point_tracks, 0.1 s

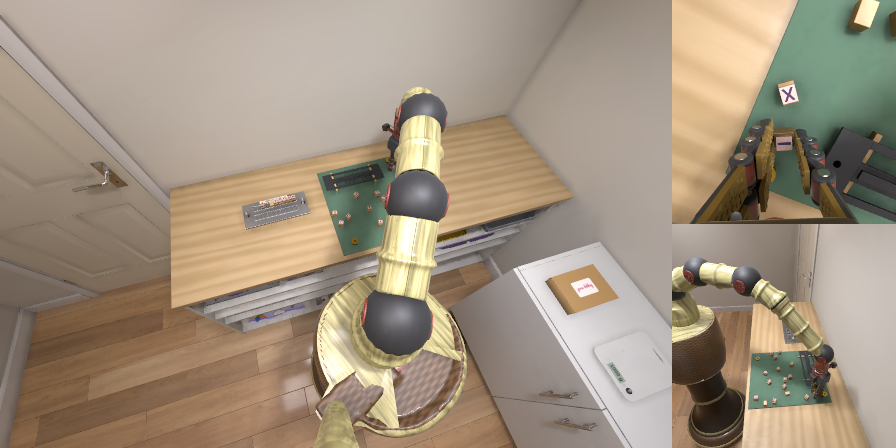R 256 -263 1257, 0 49 87, -73 60 -34, 21. Base. Camera 1016, 0 -48 -88
0: (397.2, 145.0, 1.152)
1: (395.0, 162.1, 1.264)
2: (388.9, 167.0, 1.250)
base: (0.000, 0.000, 0.000)

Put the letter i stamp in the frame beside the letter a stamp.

0: (397.3, 144.4, 1.147)
1: (394.8, 161.8, 1.258)
2: (389.4, 166.1, 1.246)
